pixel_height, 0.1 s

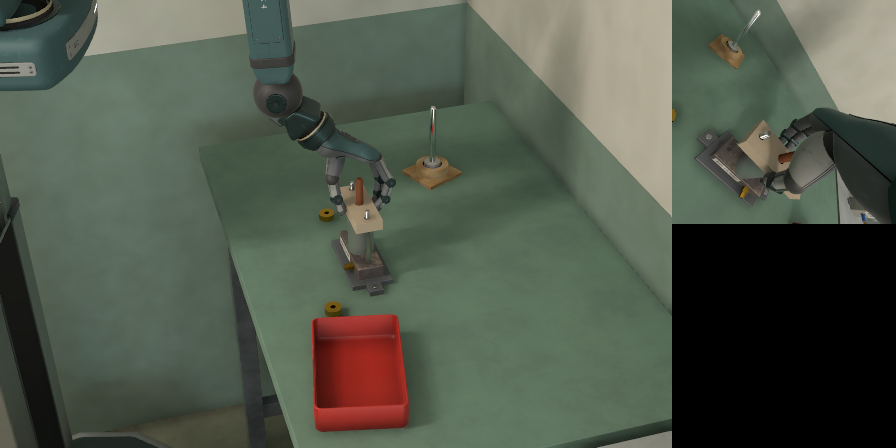R 4 972 1514, 7 98 -21, 97 -1 26, 42, tips 15 17 124, 24 74 125, 6 73 126. Base. Camera 1090, -2 55 83, 100 4 0

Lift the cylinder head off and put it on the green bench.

R359202119500500500482t502527494i499485497m499486496 B500500500
